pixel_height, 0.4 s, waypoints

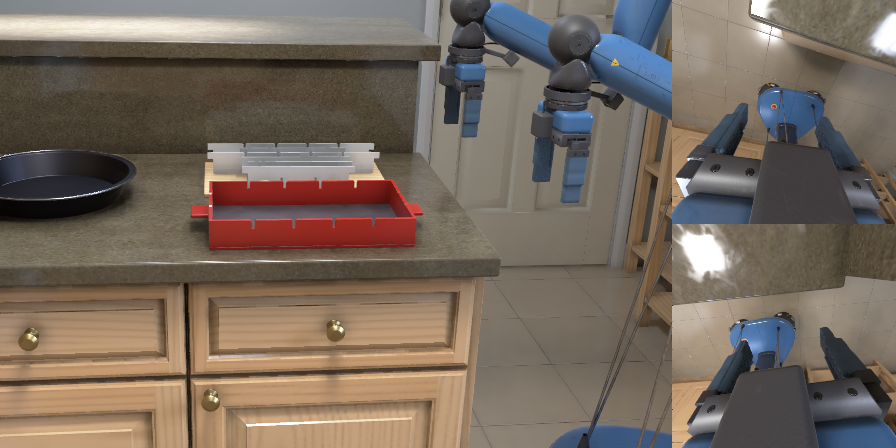R 257 421 1704, 0 100 0, -21 0 98, 94. L 358 420 1335, 0 100 0, -21 0 98, 94. Base. Camera 507, 1 35 94, 100 -3 0

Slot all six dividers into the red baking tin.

R459123086500500500500 L554184086500500500500 B562534526
